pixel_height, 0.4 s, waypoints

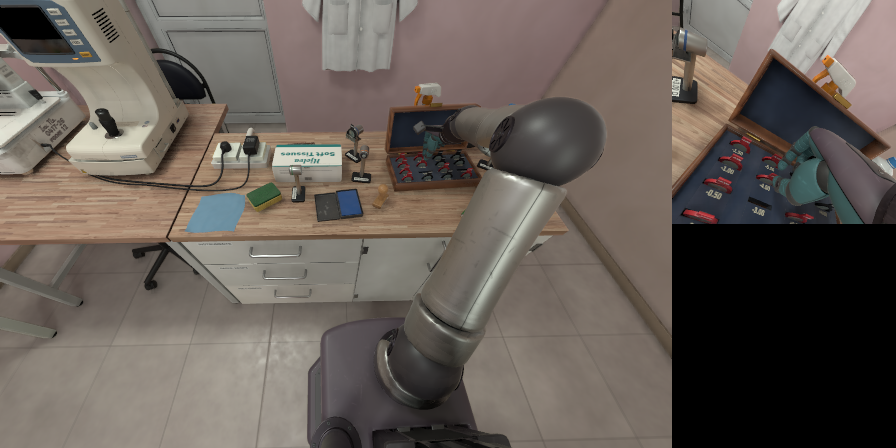R 303 531 667, -1 100 8, 3 -8 100, 2, tips 15 35 125, 16 59 126, 6 43 74, -10 40 66, -21 39 60. Base. Head -3 54. Camera 606, 0 81 58, 100 0 0

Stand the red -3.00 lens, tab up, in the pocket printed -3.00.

R423157060500500499498t500508499i501489499m500500499r500500500l501500500 B500500500
